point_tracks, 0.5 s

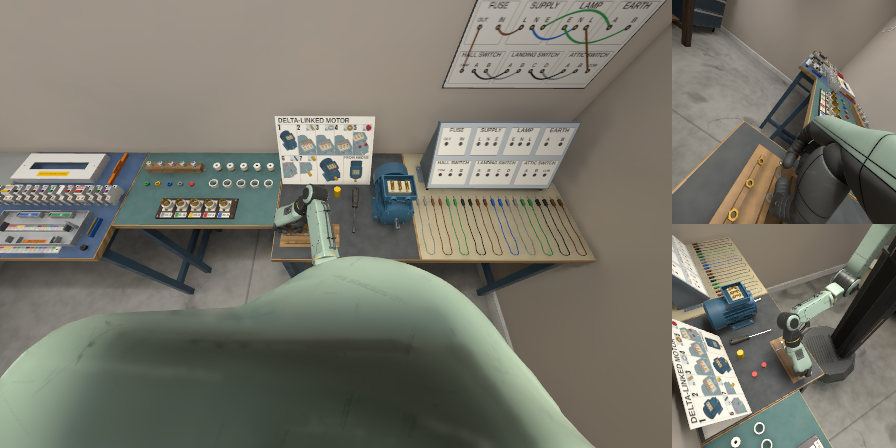R -190 33 987, 1 49 87, -100 -1 2, 6, tips 22 38 129, 24 74 131, 8 52 89, -13 48 79. Base. Camera 914, 0 -48 -88
0: (283.7, 216.0, 0.882)
1: (292.5, 230.9, 0.987)
2: (286.4, 230.8, 0.987)
3: (0.022, 0.038, 0.129)
4: (0.024, 0.074, 0.131)
5: (0.008, 0.052, 0.089)
6: (-0.013, 0.048, 0.079)
base: (0.000, 0.000, 0.000)

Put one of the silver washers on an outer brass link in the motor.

0: (282.8, 217.9, 0.890)
1: (291.6, 232.2, 0.995)
2: (285.3, 232.1, 0.995)
4: (0.024, 0.075, 0.131)
6: (-0.013, 0.048, 0.080)
